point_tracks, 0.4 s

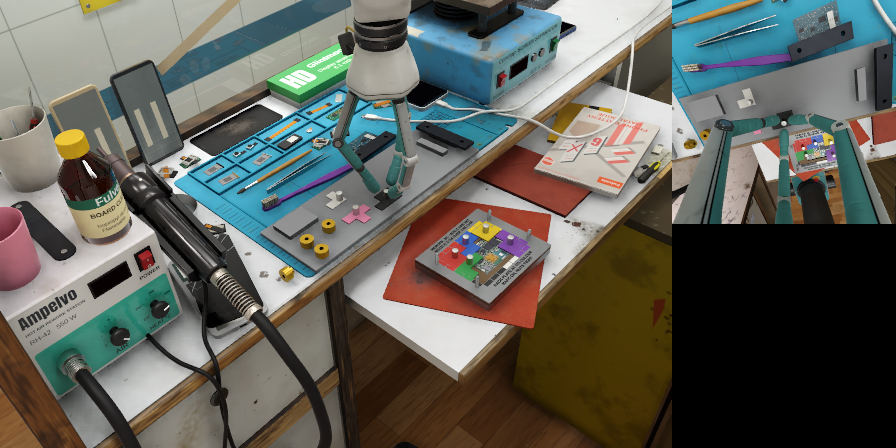R 67 -53 856, 8 76 65, 100 -5 -6, 16, tips 0 -14 200, 12 7 200, -13 8 200. Base. Camera 1339, -8 -75 -65
0: (382.4, 104.0, 0.778)
1: (371.7, 183.8, 0.857)
2: (398.6, 182.3, 0.855)
3: (0.000, -0.014, 0.200)
4: (0.012, 0.007, 0.200)
5: (-0.013, 0.008, 0.200)
base: (0.000, 0.000, 0.000)

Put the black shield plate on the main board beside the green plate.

0: (382.8, 111.4, 0.784)
1: (378.1, 189.7, 0.863)
2: (393.0, 188.8, 0.861)
3: (0.000, -0.006, 0.200)
4: (0.007, 0.004, 0.200)
5: (-0.006, 0.003, 0.200)
